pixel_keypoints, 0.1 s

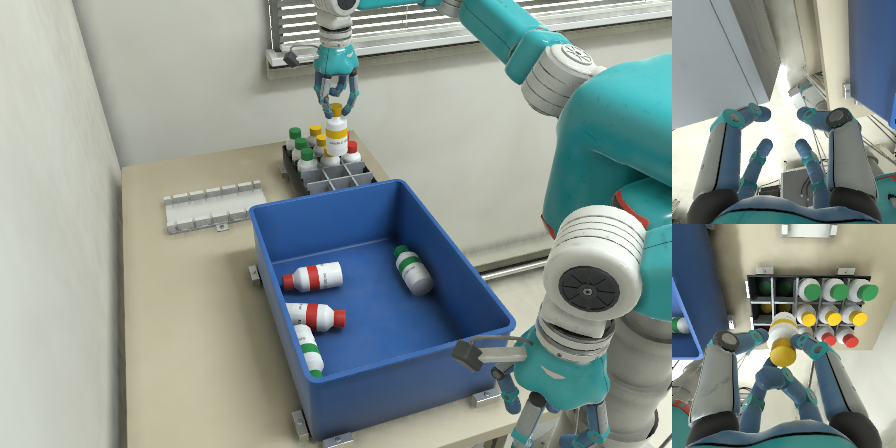R 1 -235 1084, 1 80 60, 44 -54 71, 1, tips 0 -31 123, 19 0 128, 0 -17 79, -18 0 127. L 207 200 550, 2 80 60, -72 -40 57, 43, tips 0 28 123, 28 0 123, 0 -28 123, -28 0 123. Base. Camera 693, -1 -80 -60

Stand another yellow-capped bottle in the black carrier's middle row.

R500235501497328499503320503i492500497m500500500r507500498 L729674500676767498729819502t500500500i500500500m500500500r500500500 B500500500
